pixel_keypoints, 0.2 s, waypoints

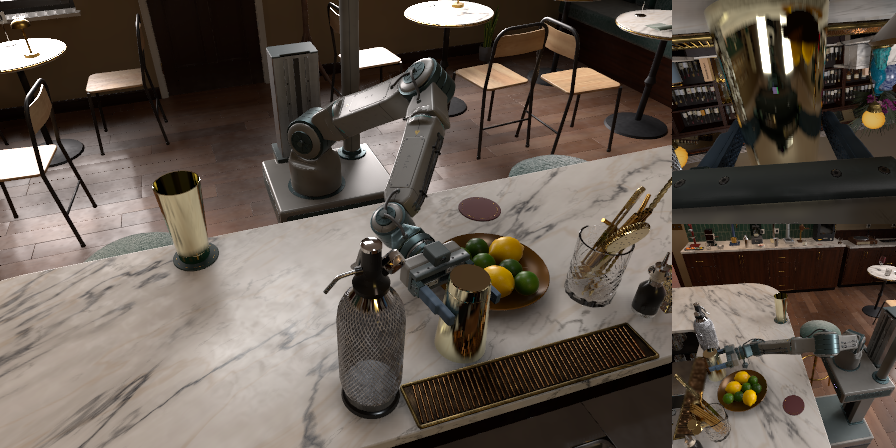R 214 129 831, 48 56 -68, 88 -32 36, 82. Camera 706, -4 -80 -60

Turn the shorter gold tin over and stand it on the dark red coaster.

R588551499614632505651606494
